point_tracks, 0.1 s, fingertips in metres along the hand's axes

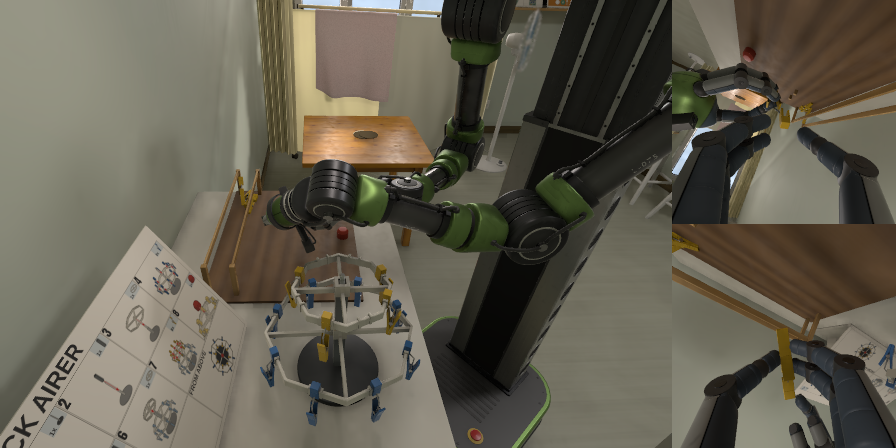R -72 -20 881, -89 43 15, 35 86 -37, 6, tips 0 -11 145, 12 14 146, -12 11 146. L -94 -26 790, -10 0 100, -93 36 -9, 28, tips 0 23 145, 12 -23 147, -12 -22 147. Base. Camera 662, 3 -81 -58
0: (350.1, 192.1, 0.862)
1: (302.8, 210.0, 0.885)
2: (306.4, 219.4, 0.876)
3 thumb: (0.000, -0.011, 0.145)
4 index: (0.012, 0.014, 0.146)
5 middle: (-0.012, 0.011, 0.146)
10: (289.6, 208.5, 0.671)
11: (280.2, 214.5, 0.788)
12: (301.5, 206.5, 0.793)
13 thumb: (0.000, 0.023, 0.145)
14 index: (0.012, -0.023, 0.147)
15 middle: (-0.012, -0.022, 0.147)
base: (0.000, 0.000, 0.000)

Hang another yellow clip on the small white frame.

0: (350.6, 192.9, 0.861)
1: (303.4, 212.1, 0.880)
2: (306.3, 219.3, 0.873)
3 thumb: (0.000, -0.004, 0.142)
4 index: (0.012, 0.007, 0.144)
5 middle: (-0.012, 0.006, 0.144)
10: (289.6, 208.6, 0.671)
11: (280.1, 214.6, 0.788)
12: (301.4, 206.6, 0.792)
